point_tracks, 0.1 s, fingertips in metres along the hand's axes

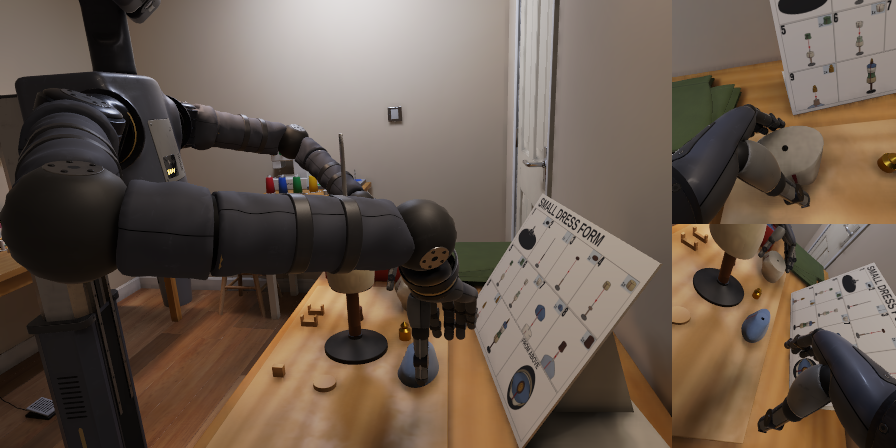R 130 171 614, 7 96 25, 41 -26 87, 96, tips 15 -12 123, 21 106 124, 4 106 125, -12 107 122, -28 104 103. L 180 135 1039, 8 98 -20, -100 8 -2, 96, tips 15 11 123, 21 -99 126, 4 -105 125, -13 -105 121, -28 -103 103. Base. Camera 1270, -8 -97 -25
0: (429.2, 266.2, 0.584)
1: (420.6, 373.6, 0.564)
2: (440.2, 329.9, 0.665)
3 thumb: (0.015, -0.012, 0.123)
4 index: (0.021, 0.106, 0.124)
5 middle: (0.004, 0.106, 0.125)
6 ring: (-0.012, 0.107, 0.122)
7 little: (-0.028, 0.104, 0.103)
10: (408.1, 230.9, 1.063)
11: (388.9, 284.6, 1.038)
12: (439.4, 280.3, 1.040)
13 thumb: (0.015, 0.011, 0.123)
14 index: (0.021, -0.099, 0.126)
15 middle: (0.004, -0.105, 0.125)
16 ring: (-0.013, -0.105, 0.121)
17 little: (-0.028, -0.103, 0.103)
base: (0.000, 0.000, 0.000)

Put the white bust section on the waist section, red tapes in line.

0: (429.1, 266.2, 0.584)
1: (420.5, 373.7, 0.563)
2: (440.1, 329.9, 0.665)
4 index: (0.021, 0.107, 0.124)
6 ring: (-0.012, 0.106, 0.122)
7 little: (-0.028, 0.105, 0.102)
10: (408.2, 235.5, 1.066)
11: (389.2, 289.3, 1.040)
12: (439.6, 284.9, 1.043)
14 index: (0.021, -0.104, 0.125)
16 ring: (-0.012, -0.105, 0.121)
